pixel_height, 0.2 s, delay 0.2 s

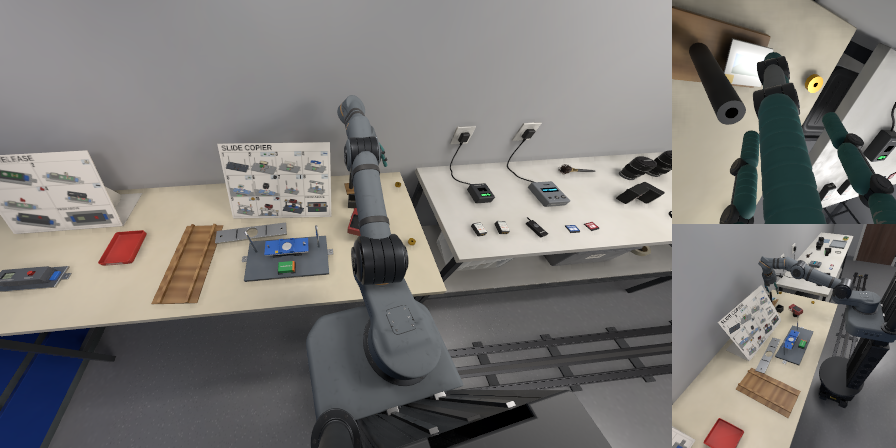R 173 647 777, 41 91 10, 24 -21 95, 74. Base. Head -13 54. Camera 760, 0 80 59, 100 0 0

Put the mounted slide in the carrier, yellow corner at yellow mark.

R374171093501500500500 B500500500
